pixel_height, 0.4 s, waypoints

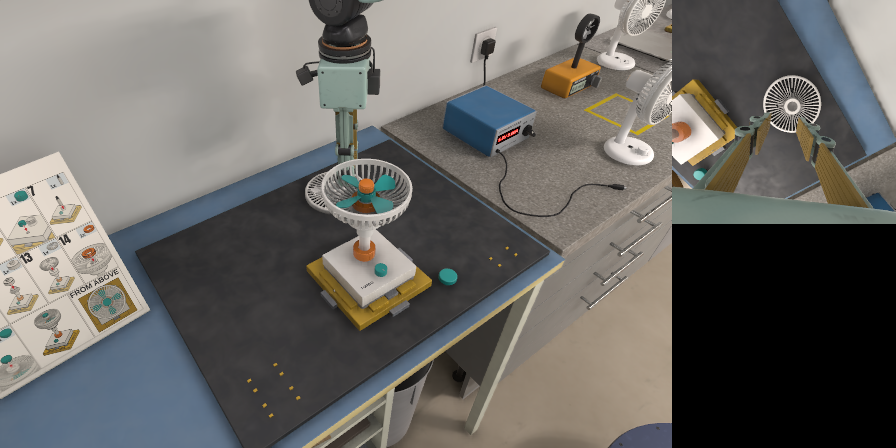R 14 590 785, 2 100 -1, 12 1 99, 53. Camera 689, -1 69 72, 100 2 0

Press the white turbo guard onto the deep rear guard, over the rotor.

R335170075502500502500
